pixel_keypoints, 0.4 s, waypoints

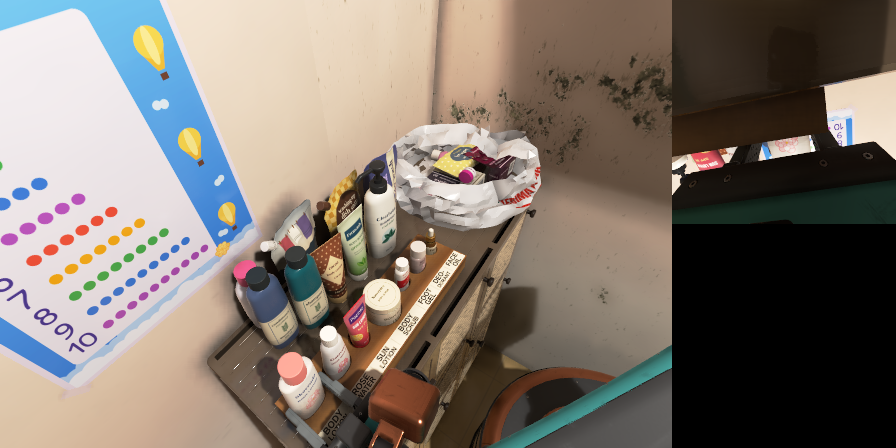R -39 259 527, -73 -32 60, -65 61 -46, 55. Camera 601, -13 -70 -71

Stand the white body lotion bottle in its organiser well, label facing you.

R537844502493722508452798496
